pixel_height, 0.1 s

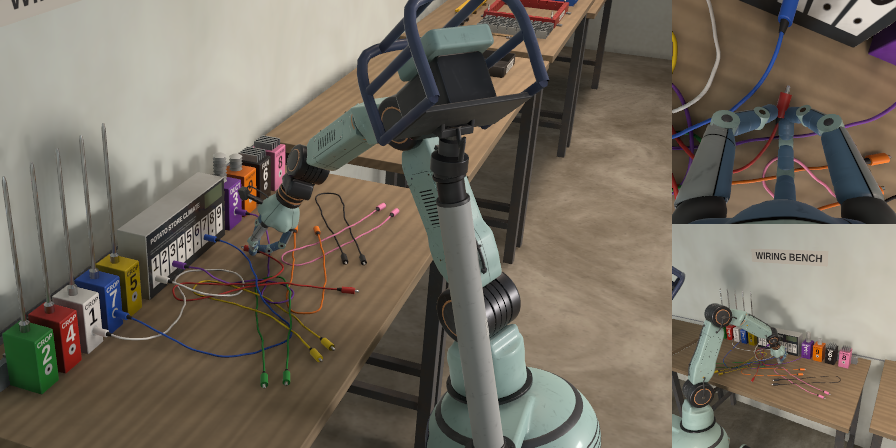R -145 980 1838, -44 88 14, 52 12 84, 4, tips 0 -16 145, 7 5 145, -2 5 141. Base. Camera 1005, 1 45 90, 100 -3 0

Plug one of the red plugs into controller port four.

R254238054503499501516t500523487i472484475m518486483 B500500500
